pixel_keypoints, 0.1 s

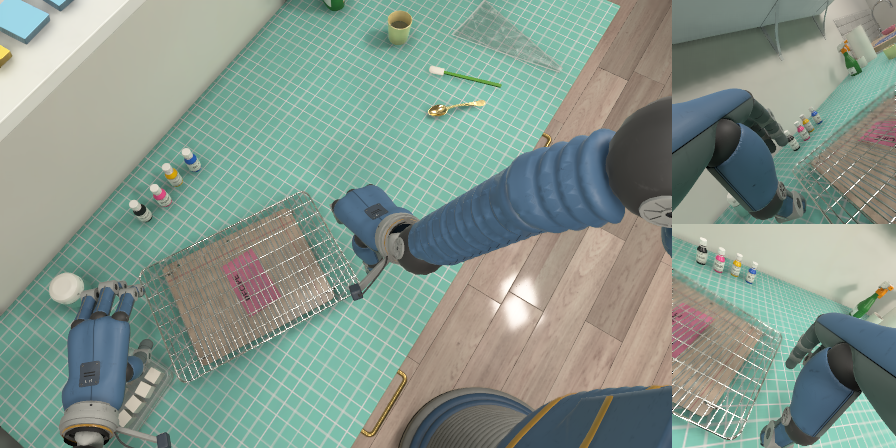R 44 40 1096, 0 38 93, -48 -81 33, 74, tips 26 7 198, 26 143 200, 10 70 117, -18 65 104. L -405 198 1029, -4 -17 98, 14 97 18, 90, tips 28 -17 198, 37 -133 200, 7 -133 200, -22 -134 194. Camera 2073, -4 -37 -93

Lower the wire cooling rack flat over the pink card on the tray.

R542492460550555462527497465t500500500i500501500m500500501r500500501 L280698447310697454298619453t499500500i500500500m500500500r500500500
